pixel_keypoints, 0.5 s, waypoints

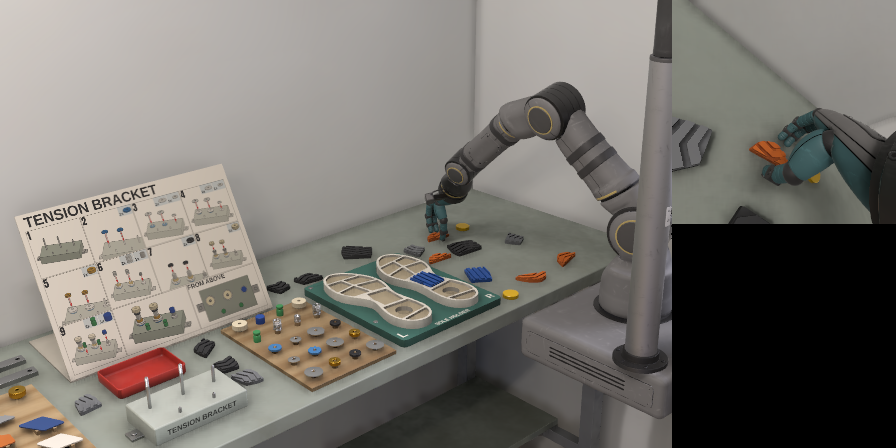R 232 18 2173, 4 93 37, -32 -34 88, 40, tips 13 13 104, 18 66 105, 4 65 105. Base. Camera 844, -4 -93 -37

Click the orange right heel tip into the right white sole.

R600438500604516502596506498t500505500i500495500m500495500
